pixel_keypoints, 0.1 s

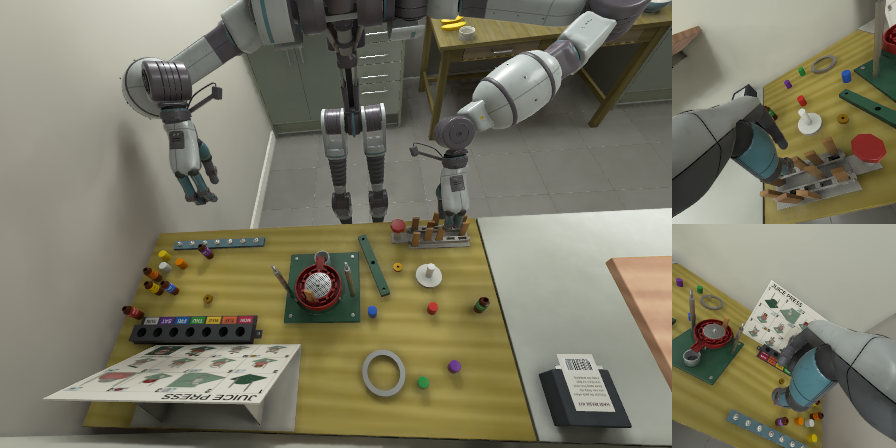R -323 -94 781, 13 56 82, -2 83 -56, 41, tips 21 27 153, 34 89 154, 9 88 155. L 319 -11 892, 12 56 82, -12 -81 57, 8, tips 21 -38 153, 23 -78 155, 9 -54 93. Base. Camera 899, -13 -55 -82

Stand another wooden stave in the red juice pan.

R350392500377433497371456503t500500500i500500500m500500500 L615455504604486506608502501t500500500i499500500m500500500 B500500500
